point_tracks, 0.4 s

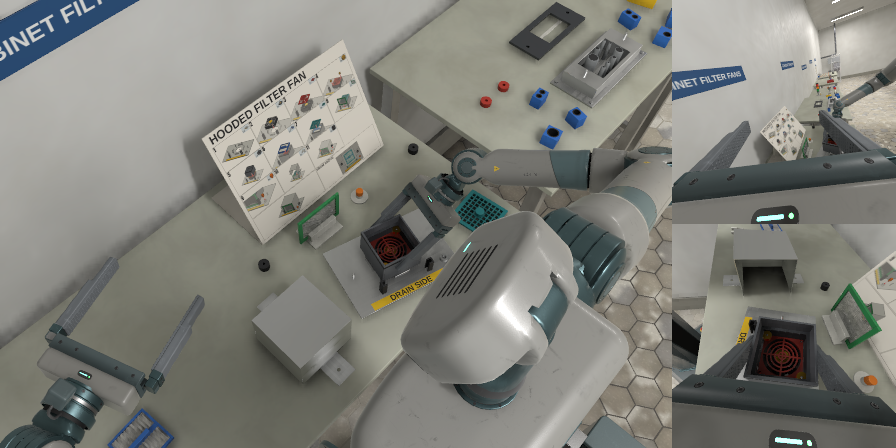R 119 49 1397, -62 66 42, -47 -75 47, 101. L -259 89 881, 38 -75 54, 92 38 -13, 128. Camera 1273, -1 -53 -85
0: (424.7, 209.3, 1.346)
1: (402.2, 266.0, 1.369)
2: (374.5, 224.7, 1.425)
10: (102.5, 359.2, 0.816)
11: (198.7, 306.5, 0.872)
12: (106.8, 265.8, 0.891)

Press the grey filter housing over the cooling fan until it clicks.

0: (423.9, 209.3, 1.345)
1: (400.4, 264.2, 1.371)
2: (375.2, 226.5, 1.423)
10: (102.1, 358.7, 0.817)
11: (198.0, 305.9, 0.873)
12: (106.2, 265.5, 0.892)
